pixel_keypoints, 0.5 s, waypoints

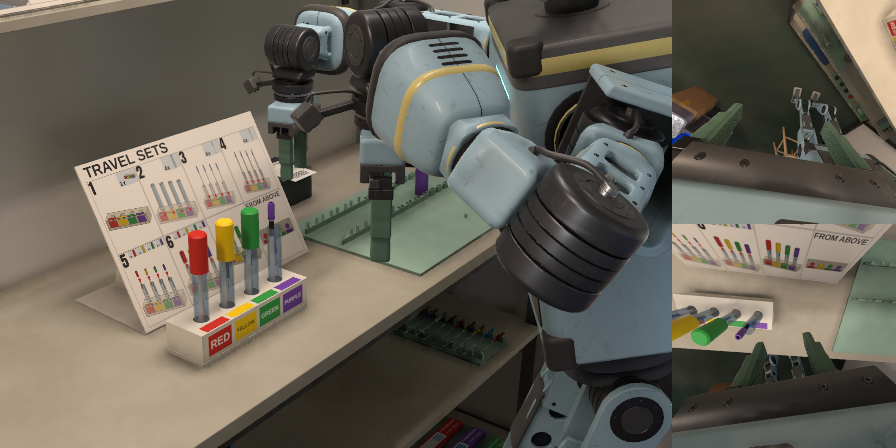R -73 -99 1643, -1 92 39, 34 -37 87, 52. L 50 4 1062, -1 92 40, 5 -40 92, 110. Base. Camera 807, 1 -92 -40

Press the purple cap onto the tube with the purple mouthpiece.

R512298598504398598521381593 L546350500544471500543541500 B500500500
